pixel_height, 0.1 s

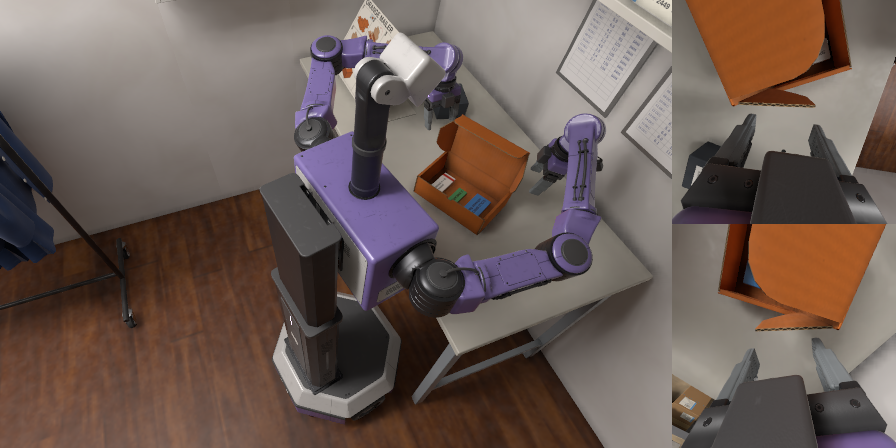R 583 896 779, -13 99 12, 28 -8 96, 73. L 341 896 1018, 12 99 -12, -95 8 -30, 73. Base. Camera 1086, 1 82 57, 100 -1 0

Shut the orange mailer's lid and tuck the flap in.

R535178190500500499500 L439121190500500499500 B500500500
